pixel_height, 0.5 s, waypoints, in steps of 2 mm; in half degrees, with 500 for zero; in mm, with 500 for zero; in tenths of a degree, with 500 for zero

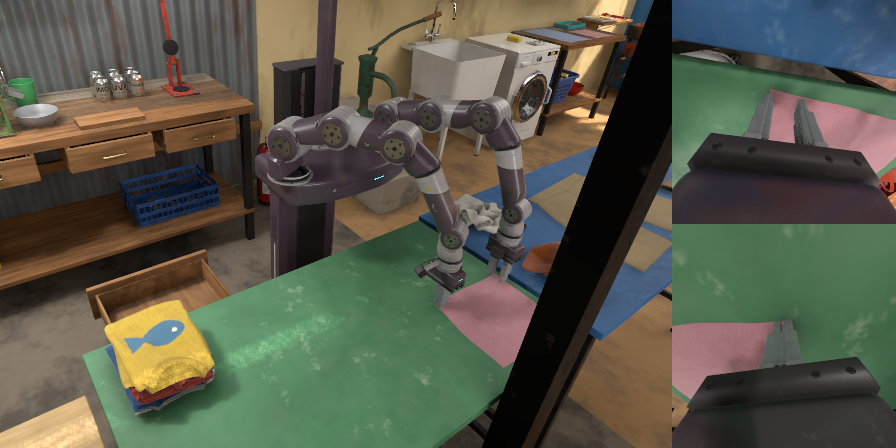R 345 896 1007, 2 100 -2, -59 3 81, 2. L 542 890 1136, 1 100 0, 58 -1 -81, 32. Base. Camera 1709, 3 55 84, 100 -6 0

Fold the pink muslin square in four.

R439301405500500500498 L496274408500500500500 B500500500
